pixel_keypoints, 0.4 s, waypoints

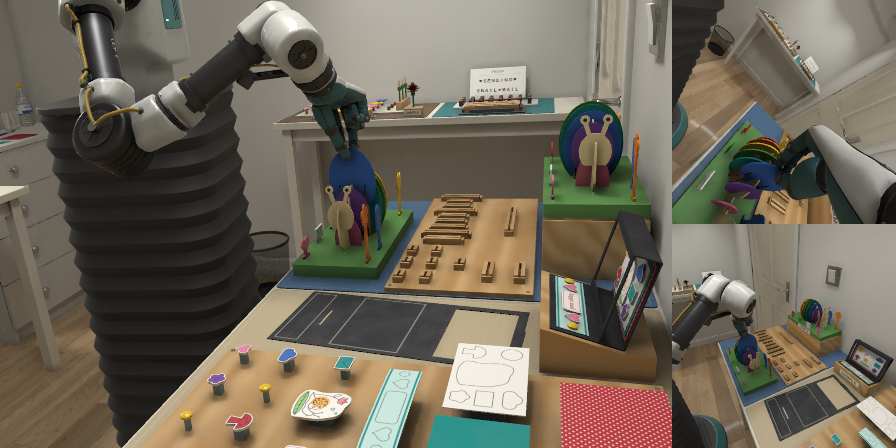R 17 -122 1046, 31 90 32, 29 -41 87, 0, tips 15 40 124, 23 53 125, 5 53 125, -10 43 56, -22 42 51. Base. Camera 383, -9 -95 -31

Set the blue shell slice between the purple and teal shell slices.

R487298504507403503511398503t503516494i498490496m500494496r500500500l500500500 B500500500
